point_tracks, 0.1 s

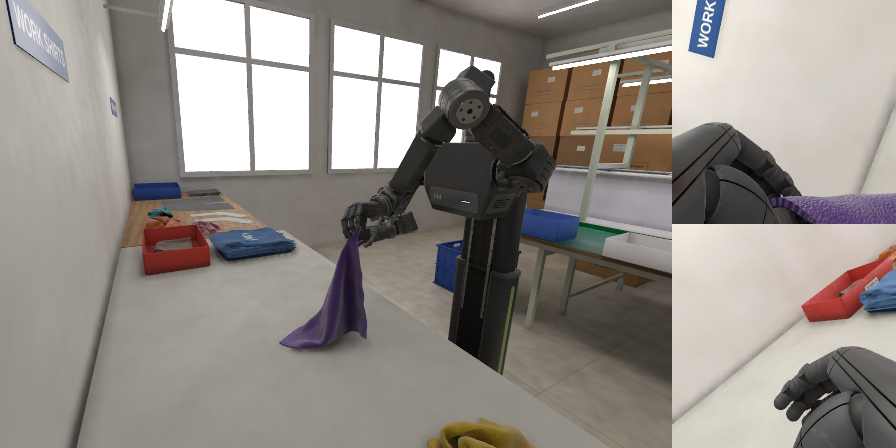R 74 63 1053, -48 52 -71, -86 -14 48, 40, tips 12 13 105, 18 66 106, 3 65 105, -11 66 102, -24 68 92. L 38 29 820, -26 83 -49, 82 46 34, 0, tips 14 -35 103, 17 -47 104, 3 -48 104, -10 -43 102, -23 -45 92. Base. Camera 514, 3 -97 -24
0: (372.8, 223.2, 1.138)
1: (366.3, 244.0, 1.038)
2: (349.7, 240.8, 1.067)
3: (0.012, 0.013, 0.105)
4: (0.018, 0.066, 0.106)
5: (0.003, 0.065, 0.105)
6: (-0.011, 0.066, 0.102)
7: (-0.024, 0.068, 0.092)
10: (360.8, 196.7, 0.878)
11: (353.3, 236.3, 0.823)
12: (346.8, 232.7, 0.816)
13: (0.014, -0.035, 0.103)
14: (0.017, -0.047, 0.104)
15: (0.003, -0.048, 0.104)
16: (-0.010, -0.043, 0.102)
17: (-0.023, -0.045, 0.092)
base: (0.000, 0.000, 0.000)

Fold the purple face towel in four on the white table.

3: (0.013, 0.013, 0.105)
7: (-0.023, 0.068, 0.092)
10: (360.8, 196.6, 0.878)
11: (353.3, 236.2, 0.823)
12: (346.9, 232.7, 0.817)
13: (0.015, -0.050, 0.096)
14: (0.017, -0.038, 0.101)
15: (0.004, -0.045, 0.103)
16: (-0.010, -0.044, 0.102)
